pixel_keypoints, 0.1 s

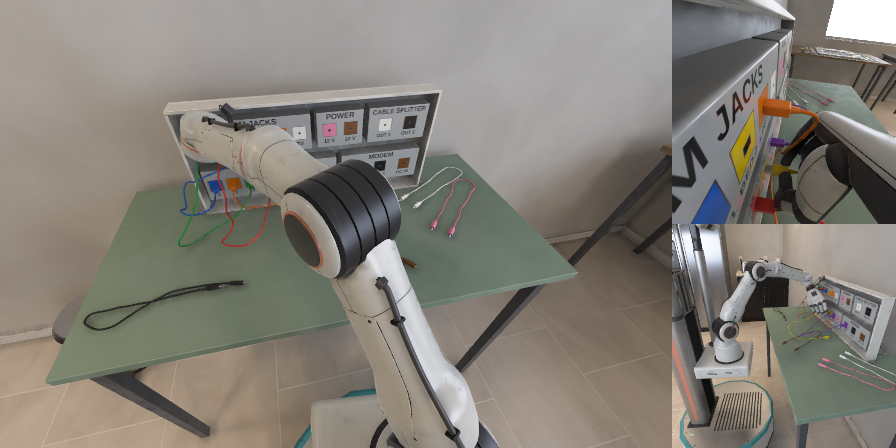R -141 -115 814, -5 31 95, 100 0 5, 0, tips 20 52 155, 25 81 159, 9 65 89, -14 62 79, -32 60 71. Base. Camera 582, 0 -72 -70

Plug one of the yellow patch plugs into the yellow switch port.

R445409497446440497456440498t507520490i505479487m500500499r500500499l501500500 B500500500
